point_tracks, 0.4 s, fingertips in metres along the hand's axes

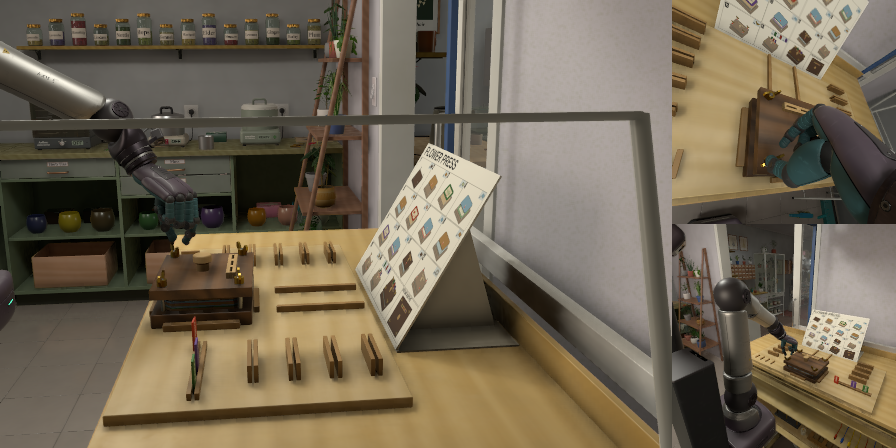R -288 23 1269, -1 97 23, 95 8 -31, 7, tips 25 32 123, 15 65 124, 6 44 74, -10 40 66, -21 39 59. Base. Camera 427, -1 -97 -23
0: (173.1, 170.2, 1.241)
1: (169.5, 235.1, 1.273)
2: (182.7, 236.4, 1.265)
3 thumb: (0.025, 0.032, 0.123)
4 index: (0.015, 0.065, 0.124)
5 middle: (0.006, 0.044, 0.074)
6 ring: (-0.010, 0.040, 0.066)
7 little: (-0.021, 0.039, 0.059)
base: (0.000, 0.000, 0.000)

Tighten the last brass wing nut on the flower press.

0: (230.0, 164.2, 1.251)
1: (224.1, 229.7, 1.276)
2: (240.8, 229.2, 1.279)
3 thumb: (0.015, 0.029, 0.125)
4 index: (0.015, 0.065, 0.126)
5 middle: (0.007, 0.044, 0.073)
